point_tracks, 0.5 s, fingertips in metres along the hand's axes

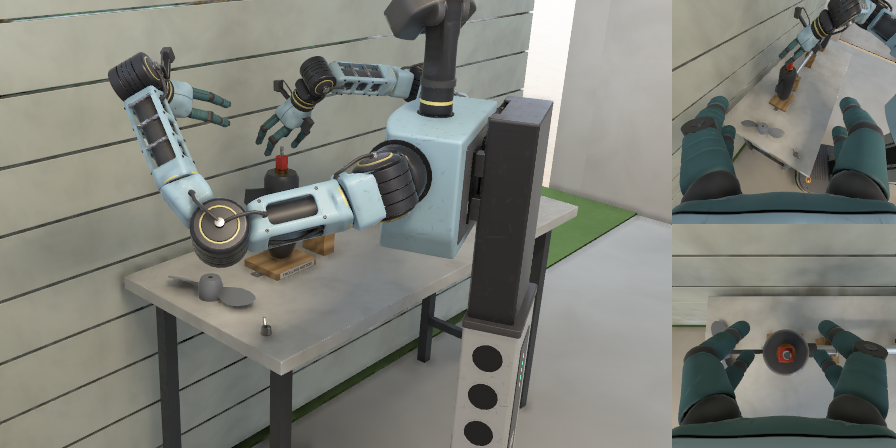R -140 -198 1988, -45 60 66, 67 -27 70, 71, tips 19 -43 131, 19 44 131, -19 43 131, -19 -43 131. L -274 -209 1578, 26 14 96, 97 0 -26, 112, tips 19 66 131, 19 -66 131, -19 -66 131, -19 66 131. Base. Camera 905, 4 -92 -38
0: (298.0, 106.4, 1.909)
1: (263.1, 144.6, 1.957)
2: (290.1, 137.1, 2.020)
3 thumb: (0.019, -0.043, 0.131)
4 index: (0.019, 0.044, 0.131)
5 middle: (-0.019, 0.043, 0.131)
6 ring: (-0.019, -0.043, 0.131)
10: (162.4, 95.0, 1.463)
11: (223.3, 111.9, 1.561)
12: (159.7, 114.6, 1.595)
13 thumb: (0.019, 0.066, 0.131)
14 index: (0.019, -0.066, 0.131)
15 middle: (-0.019, -0.066, 0.131)
16 ring: (-0.019, 0.066, 0.131)
base: (0.000, 0.000, 0.000)

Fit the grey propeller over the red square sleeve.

0: (270.0, 100.9, 1.833)
1: (233.4, 143.8, 1.860)
2: (254.2, 134.0, 1.935)
3 thumb: (0.019, -0.044, 0.131)
5 middle: (-0.019, 0.044, 0.131)
6 ring: (-0.019, -0.044, 0.131)
10: (162.2, 95.2, 1.463)
11: (223.2, 111.9, 1.560)
12: (159.6, 114.6, 1.595)
